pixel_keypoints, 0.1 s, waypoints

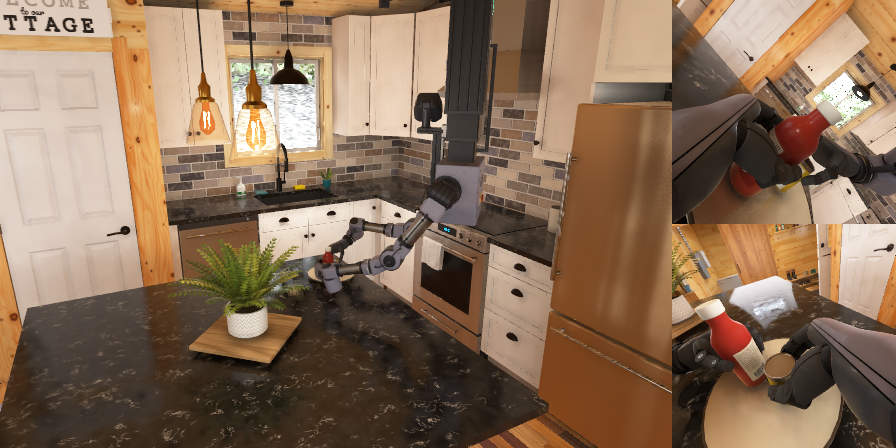R -11 193 2444, -8 85 -52, -99 -3 11, 37, tips 16 20 124, 23 71 125, 5 73 125, -13 67 121, -32 67 110. L -38 195 2369, 37 -24 90, 93 15 -34, 46, tips 15 -14 124, 23 -75 125, 5 -76 125, -13 -77 121, -34 -76 108. Base. Camera 960, -1 -96 -29

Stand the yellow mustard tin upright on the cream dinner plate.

R499524500501555500493554500t501523494i499488497m500490497r500497499l501500500 L482567500496557501486555499t502468492i500516497m500510497r500504499l490504500 B500500500
